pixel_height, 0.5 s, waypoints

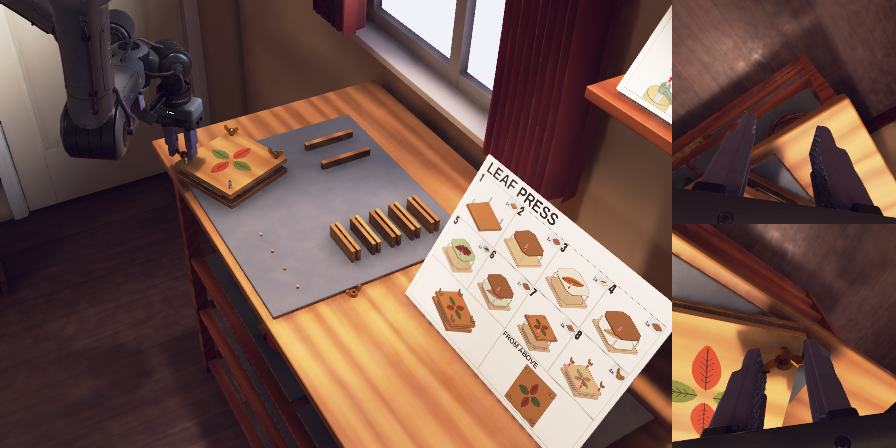R -317 941 1335, 0 100 -1, -95 0 30, 33. L -434 915 1409, 0 100 0, 28 0 96, 46. Base. Camera 1024, 0 65 76, 100 -1 0

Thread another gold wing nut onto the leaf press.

R183154071500501499467 L132120108 B500500500
